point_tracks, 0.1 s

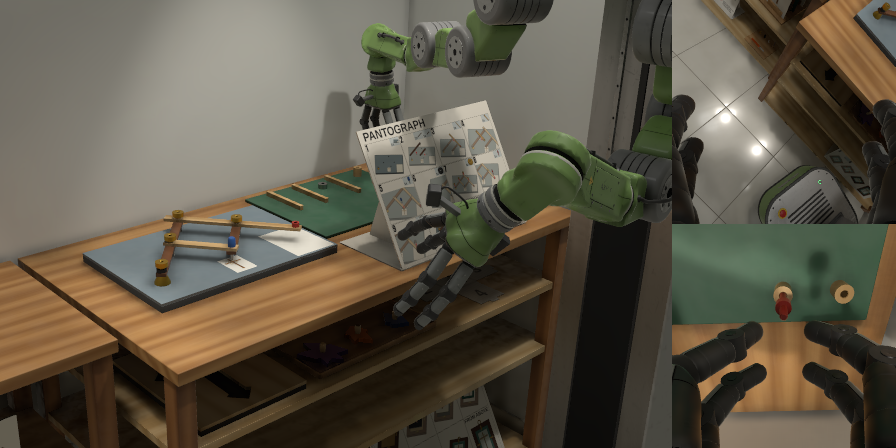R 120 -215 2364, 4 90 43, -67 -29 68, 29, tips 19 -23 147, 18 23 147, -18 22 147, -18 -22 147. L 107 71 1278, -63 55 54, 9 -64 76, 126, tips 18 74 147, 18 -74 147, -18 -74 147, -18 74 147. Base. Camera 809, 2 -93 -38
0: (381.1, 93.2, 2.312)
1: (389.0, 140.7, 2.347)
2: (375.3, 136.2, 2.381)
3: (0.019, -0.023, 0.147)
4: (0.018, 0.023, 0.147)
5: (-0.018, 0.022, 0.147)
6: (-0.018, -0.022, 0.147)
10: (475.1, 226.3, 1.214)
11: (413.9, 239.5, 1.334)
12: (411.4, 312.2, 1.223)
13: (0.018, 0.074, 0.147)
14: (0.018, -0.074, 0.147)
15: (-0.018, -0.074, 0.147)
16: (-0.018, 0.074, 0.147)
base: (0.000, 0.000, 0.000)

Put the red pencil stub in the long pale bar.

0: (380.7, 98.8, 2.317)
1: (388.6, 146.1, 2.352)
2: (375.0, 141.5, 2.385)
5: (-0.018, 0.023, 0.147)
6: (-0.018, -0.023, 0.147)
10: (475.0, 226.5, 1.214)
11: (413.9, 239.6, 1.334)
12: (411.3, 312.3, 1.223)
